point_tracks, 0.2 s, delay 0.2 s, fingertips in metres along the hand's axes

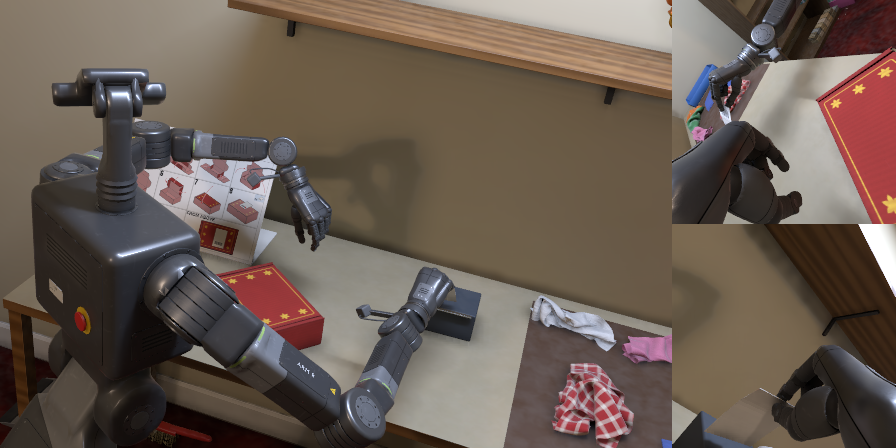R 226 137 1778, 41 8 91, 27 -96 -4, 0, tips 15 41 123, 17 51 125, 6 45 63, -10 42 56, -22 42 51. L -66 43 1872, -1 82 57, -67 -43 61, 14, tips 15 -26 125, 15 -67 126, 6 -43 74, -10 -40 66, -21 -40 60. Base. Camera 1114, 12 -87 -48
0: (418.6, 283.4, 1.669)
1: (434.4, 288.5, 1.778)
2: (436.9, 279.9, 1.778)
3 thumb: (0.015, 0.041, 0.123)
4 index: (0.017, 0.051, 0.125)
5 middle: (0.006, 0.045, 0.063)
6 ring: (-0.010, 0.042, 0.056)
7 little: (-0.022, 0.042, 0.051)
10: (306.5, 198.6, 1.804)
11: (302.2, 238.2, 1.882)
12: (311.6, 244.5, 1.862)
13 thumb: (0.015, -0.026, 0.125)
14 index: (0.015, -0.067, 0.126)
15 middle: (0.006, -0.043, 0.074)
16 ring: (-0.010, -0.040, 0.066)
17 little: (-0.021, -0.040, 0.060)
base: (0.000, 0.000, 0.000)

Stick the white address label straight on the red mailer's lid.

0: (378.7, 278.4, 1.661)
1: (402.8, 286.5, 1.763)
2: (405.8, 278.1, 1.762)
3 thumb: (0.018, 0.050, 0.120)
4 index: (0.019, 0.039, 0.120)
5 middle: (0.006, 0.045, 0.062)
6 ring: (-0.011, 0.043, 0.056)
7 little: (-0.021, 0.042, 0.051)
10: (306.5, 198.7, 1.804)
11: (302.3, 238.3, 1.883)
12: (311.7, 244.7, 1.862)
13 thumb: (0.015, -0.026, 0.124)
14 index: (0.015, -0.068, 0.126)
15 middle: (0.006, -0.044, 0.074)
